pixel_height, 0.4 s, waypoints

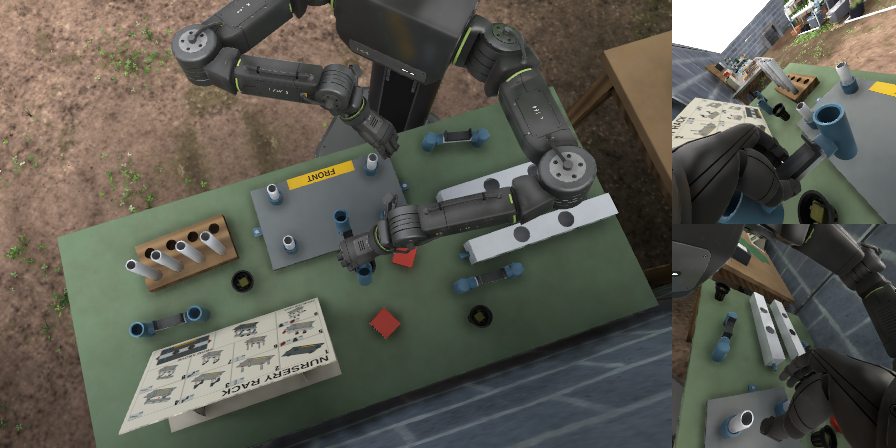R 93 1018 455, 3 100 1, 89 -2 -46, 48, tips 13 9 105, 18 70 106, 3 70 105, -11 70 102, -23 72 91. L 39 1072 208, 1 100 0, 97 -1 26, 16, tips 14 -24 104, 18 -53 106, 4 -52 105, -11 -51 102, -23 -49 91. Base. Camera 1215, 0 97 25, 100 0 0

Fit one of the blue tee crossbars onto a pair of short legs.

R377139197t500500500m500500500r500500500l500500500 L286210163500504501486t499479492i499513495m500505498r501503499 B500500500
